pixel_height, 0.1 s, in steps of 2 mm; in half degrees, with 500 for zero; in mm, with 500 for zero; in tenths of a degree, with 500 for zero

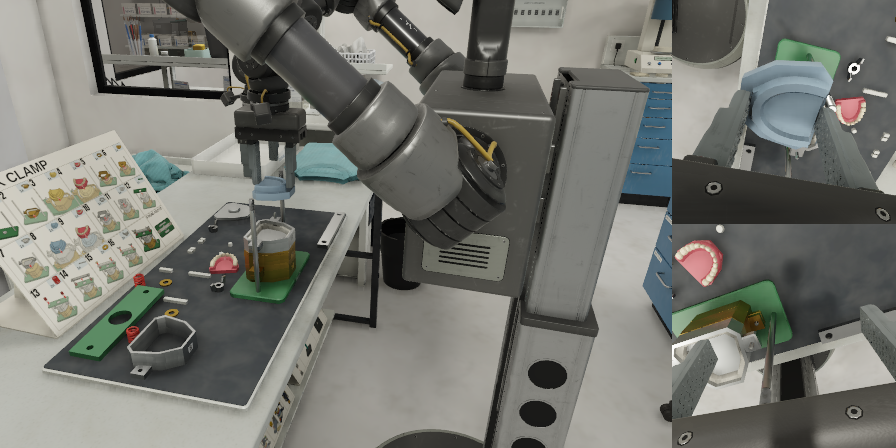R -162 343 1036, 1 100 0, 33 0 94, 110. L -108 296 808, 0 100 0, -97 0 23, 51. Base. Camera 1386, 0 43 90, 100 0 0

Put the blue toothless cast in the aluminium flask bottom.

R260164509500473501500 L271167544500500500490 B500500500
